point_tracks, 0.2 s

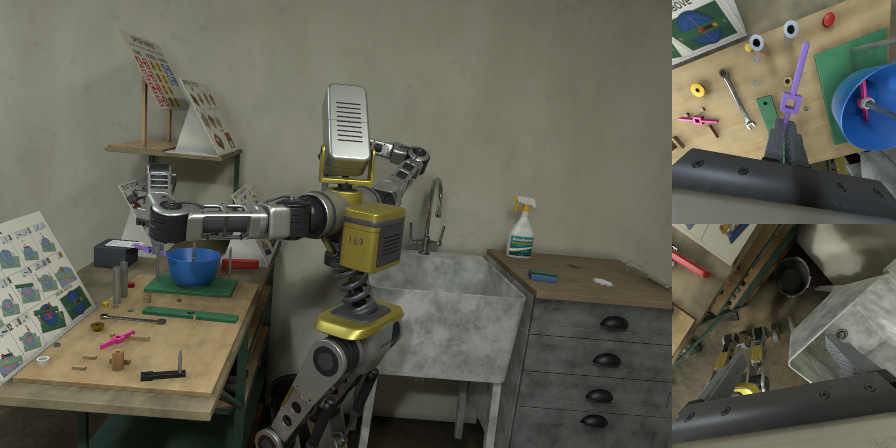R -7 -107 1934, -9 98 20, 56 -12 82, 110. L -493 70 1455, -8 98 20, 51 -13 85, 5. Base. Camera 580, 9 -98 -20
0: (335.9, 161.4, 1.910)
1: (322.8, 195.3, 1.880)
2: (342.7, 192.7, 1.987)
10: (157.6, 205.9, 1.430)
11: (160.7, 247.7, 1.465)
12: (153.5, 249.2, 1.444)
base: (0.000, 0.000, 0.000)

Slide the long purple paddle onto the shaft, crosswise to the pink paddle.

0: (335.9, 161.3, 1.910)
1: (322.8, 195.1, 1.880)
2: (342.8, 192.6, 1.987)
10: (165.6, 201.1, 1.465)
11: (168.3, 242.3, 1.497)
12: (161.5, 243.1, 1.483)
